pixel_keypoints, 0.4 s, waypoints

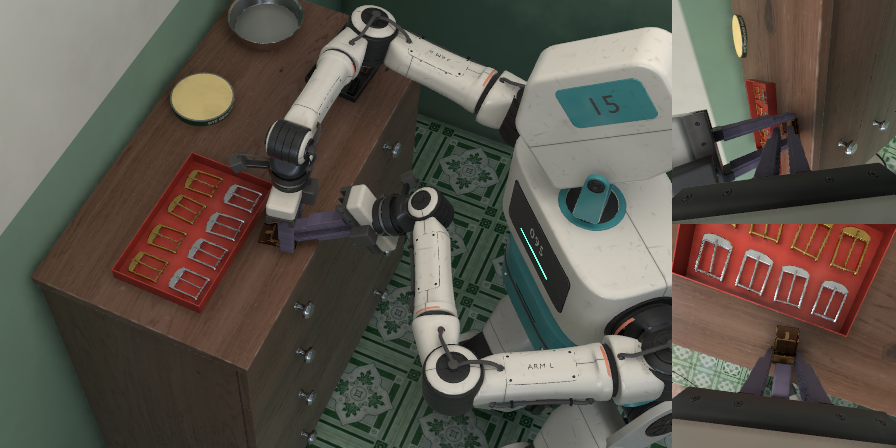R -79 18 1955, -2 56 83, 24 -80 55, 40. L -64 10 1937, -84 13 53, 50 58 64, 12. Camera 2495, 1 -56 -83

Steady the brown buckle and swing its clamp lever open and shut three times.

R454456502454523507457508496 L526503506471522505462506505
